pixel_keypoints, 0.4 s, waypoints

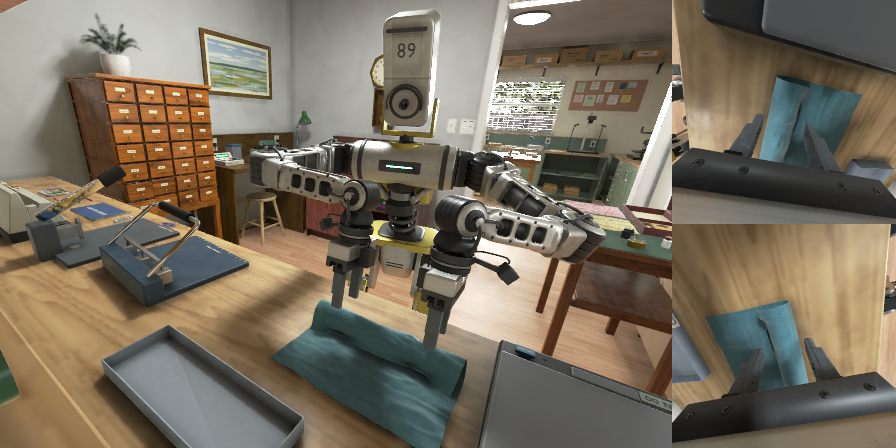R 20 148 624, -13 97 21, 55 -11 83, 56. L 172 190 528, -12 97 21, -54 12 -83, 56. Base. Camera 1224, 4 -94 -34

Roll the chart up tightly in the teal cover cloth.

R506563482495653520515623511 L601614478586720522599678511 B500500500
